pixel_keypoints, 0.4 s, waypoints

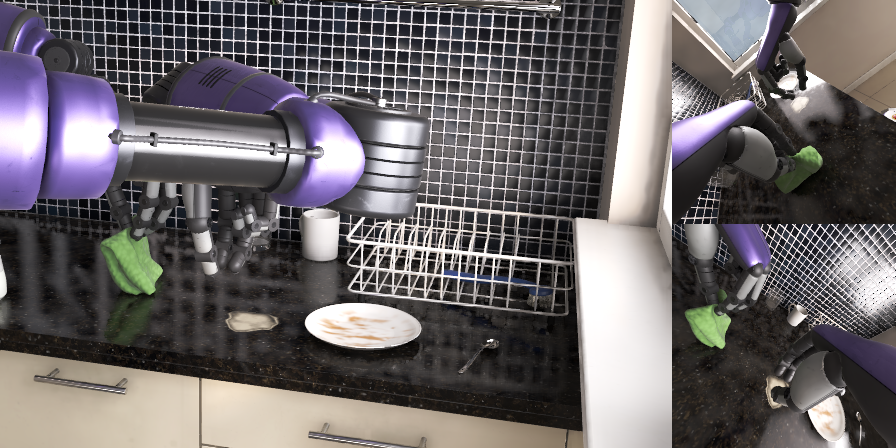R -199 64 1583, -4 96 27, 43 -23 87, 24, tips 26 56 217, 41 107 219, 11 107 219, -17 70 116, -38 69 104. L -380 2 1750, -4 97 26, -97 -10 24, 0, tips 26 -66 218, 42 -91 219, 10 -92 220, -18 -75 98, -39 -73 89. Camera 614, 4 -96 -27

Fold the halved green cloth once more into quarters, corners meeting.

R384453500376559499391548502t500500500i500501500m500500500r500500500l501499500 L284416511282507510291508510t502475492i497510497m499512494r500500499l501501501
